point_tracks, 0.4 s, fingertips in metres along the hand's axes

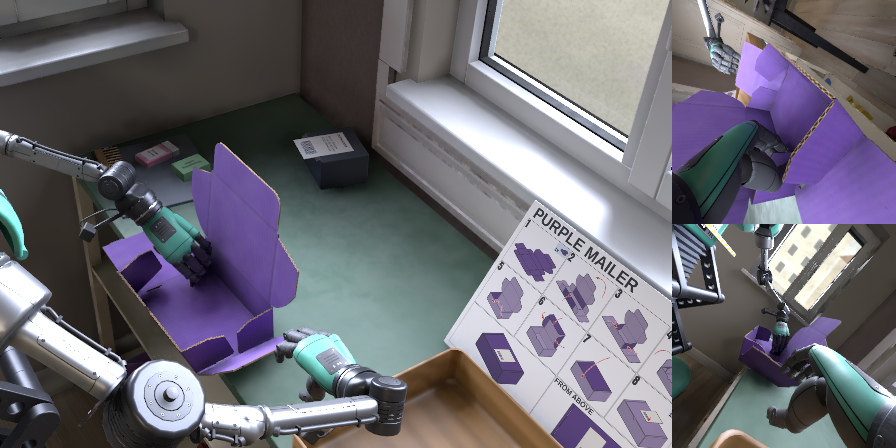R -64 233 1365, -35 38 86, -48 -86 18, 52, tips 15 13 124, 21 80 125, 4 80 125, -13 81 122, -27 83 109. L -266 88 1651, 36 52 78, -60 -51 62, 0, tips 18 -42 122, 22 -57 126, 5 -48 125, -12 -48 120, -27 -48 109. Base. Camera 1141, 5 -78 -62
0: (319.7, 354.7, 1.262)
1: (304.6, 394.9, 1.358)
2: (282.5, 353.6, 1.371)
3 thumb: (0.015, 0.013, 0.124)
4 index: (0.021, 0.080, 0.125)
5 middle: (0.004, 0.080, 0.125)
6 ring: (-0.013, 0.081, 0.122)
7 little: (-0.027, 0.083, 0.109)
10: (159.8, 237.5, 1.558)
11: (190.0, 267.0, 1.657)
12: (195.4, 272.8, 1.645)
13 thumb: (0.018, -0.042, 0.122)
14 index: (0.022, -0.057, 0.126)
15 middle: (0.005, -0.048, 0.125)
16 ring: (-0.012, -0.048, 0.120)
17 little: (-0.027, -0.048, 0.109)
base: (0.000, 0.000, 0.000)

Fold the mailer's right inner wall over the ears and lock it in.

0: (310.1, 351.2, 1.294)
1: (295.0, 389.2, 1.391)
2: (273.9, 348.6, 1.403)
4 index: (0.021, 0.081, 0.126)
5 middle: (0.004, 0.081, 0.125)
7 little: (-0.027, 0.082, 0.109)
10: (160.6, 243.5, 1.570)
11: (189.1, 273.2, 1.670)
12: (194.4, 279.1, 1.658)
13 thumb: (0.018, -0.067, 0.111)
14 index: (0.020, -0.039, 0.119)
15 middle: (0.005, -0.041, 0.121)
base: (0.000, 0.000, 0.001)
